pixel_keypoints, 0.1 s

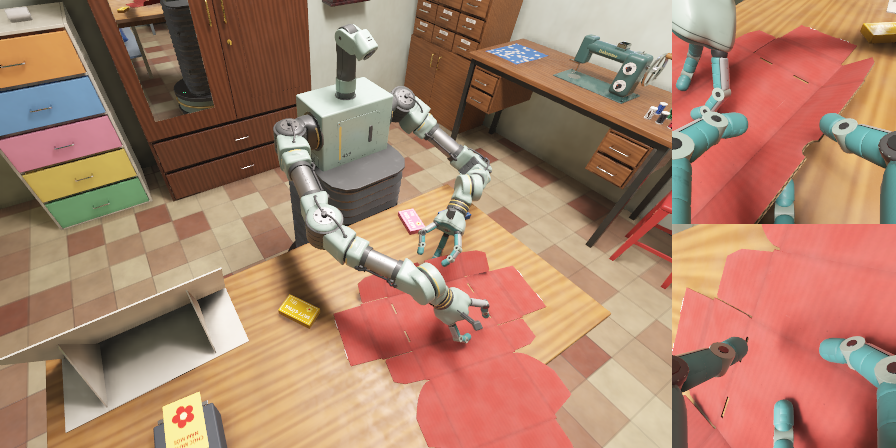R 353 255 940, 65 51 57, -76 50 42, 66, tips 0 -41 146, 35 21 146, -36 20 146. L 281 97 1029, -48 86 -15, -86 -50 -12, 66, tips 0 41 146, 36 -21 147, -36 -20 147. Base. Camera 876, 1 -70 -71

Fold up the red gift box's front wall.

R609621517651633510609658525t500500500i516513502m476526499 L614496499582538499610561500t500500500i501500500m500500500 B500500500
